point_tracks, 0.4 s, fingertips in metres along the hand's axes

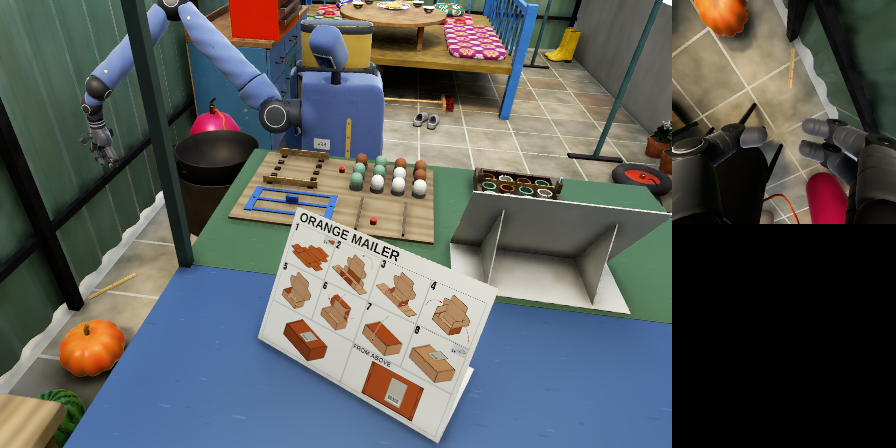R -963 -249 1938, -3 81 58, -75 -41 52, 38, tips 0 -31 159, 15 29 160, -15 29 160. Base. Camera 1604, 3 -81 -59
0: (100.7, 138.5, 1.868)
1: (111.6, 166.8, 1.923)
2: (104.9, 162.2, 1.953)
3 thumb: (0.000, -0.031, 0.159)
4 index: (0.015, 0.029, 0.160)
5 middle: (-0.015, 0.029, 0.160)
base: (0.000, 0.000, 0.000)

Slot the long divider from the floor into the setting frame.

0: (101.5, 142.1, 1.877)
1: (112.3, 170.2, 1.932)
2: (105.6, 165.5, 1.962)
3 thumb: (0.000, -0.031, 0.158)
